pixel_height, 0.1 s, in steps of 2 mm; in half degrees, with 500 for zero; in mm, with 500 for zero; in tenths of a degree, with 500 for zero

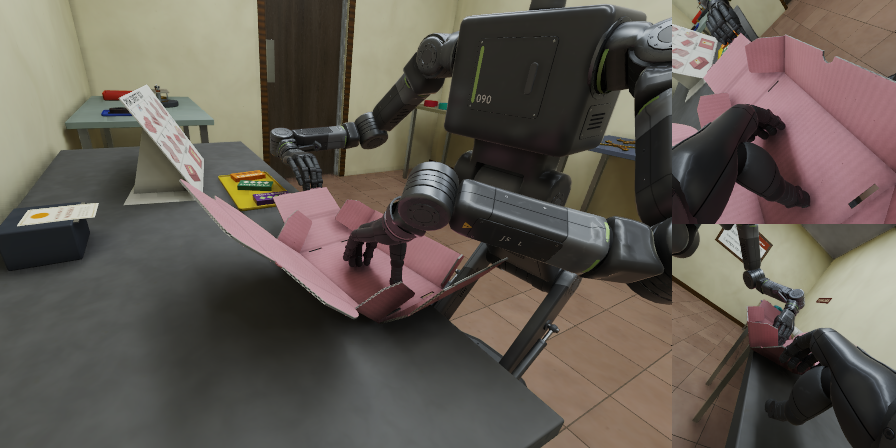R -45 307 844, 29 77 -57, 35 -64 -69, 52, tips 15 13 124, 20 81 126, 4 80 125, -12 81 121, -28 83 109. L 97 347 523, -2 100 0, 43 1 -90, 89, tips 15 6 124, 21 -98 125, 3 -98 124, -12 -98 122, -27 -98 106. Base. Camera 1143, 2 43 90, 100 -5 0

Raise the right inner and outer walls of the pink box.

R301194417497497499501t500500500m499501500r500500500l500500500 L378277394499500498497t499497501i500501500m500500501r500500500l500499500 B500500500
